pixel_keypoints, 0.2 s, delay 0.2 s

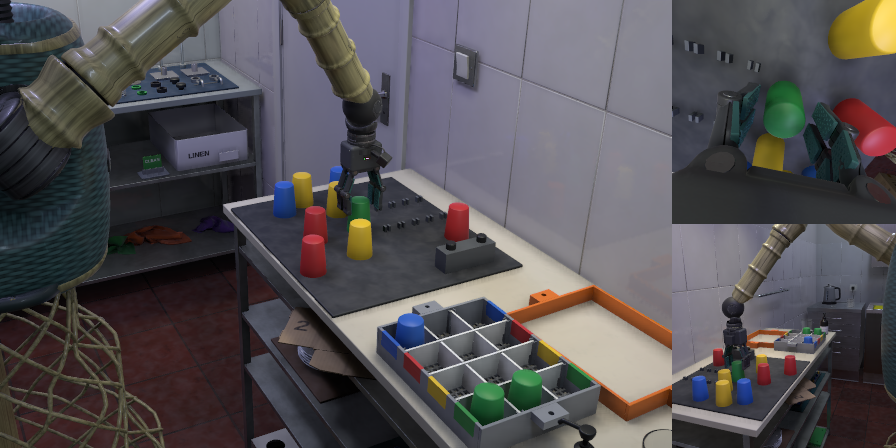R 55 -50 1857, -1 90 43, -89 19 -42, 67. Base. Camera 841, 1 -90 -44

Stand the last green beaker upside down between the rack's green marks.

R524393500535462497511470503 B500500500
